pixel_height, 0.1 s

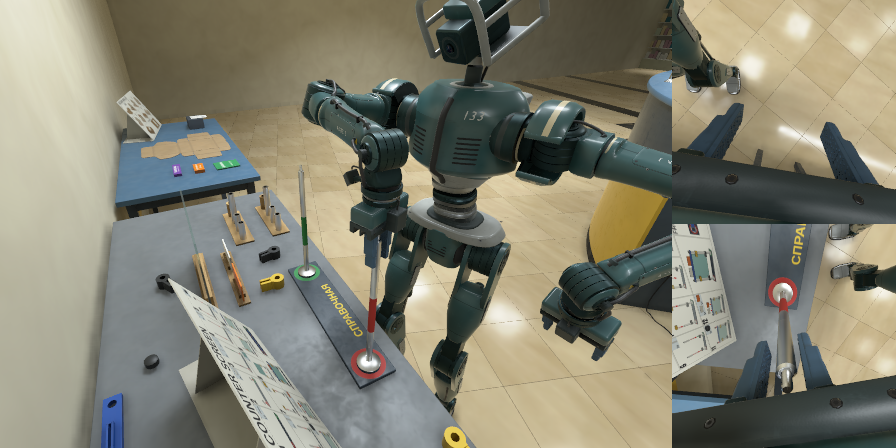R 77 387 517, 1 100 1, 67 -2 74, 30. L 476 554 464, 36 90 26, 58 0 -81, 82. Base. Camera 721, 0 52 85, 100 0 0

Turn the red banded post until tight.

R376255334500444499500 L571337167 B500500500
